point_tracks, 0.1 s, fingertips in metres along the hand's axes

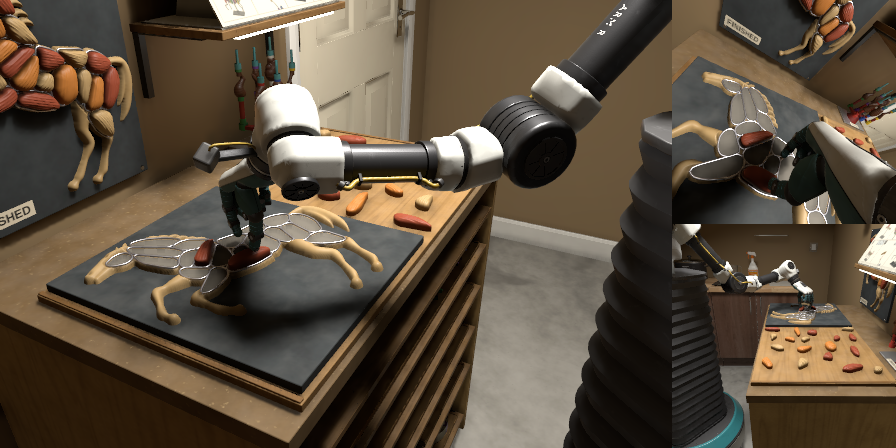R -133 16 828, 1 88 47, -62 -36 69, 20, tips 16 22 125, 15 71 125, 6 43 74, -10 40 66, -21 39 60. Base. Camera 471, -1 -88 -47
0: (237.2, 157.7, 0.771)
1: (251.7, 239.0, 0.814)
2: (237.9, 228.8, 0.842)
3 thumb: (0.016, 0.022, 0.125)
4 index: (0.015, 0.071, 0.125)
5 middle: (0.006, 0.043, 0.074)
6 ring: (-0.010, 0.040, 0.066)
7 little: (-0.021, 0.039, 0.060)
base: (0.000, 0.000, 0.000)

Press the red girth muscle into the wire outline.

0: (240.5, 163.4, 0.776)
1: (254.8, 243.7, 0.820)
2: (241.1, 233.5, 0.847)
3 thumb: (0.016, 0.023, 0.125)
4 index: (0.015, 0.070, 0.125)
5 middle: (0.006, 0.044, 0.074)
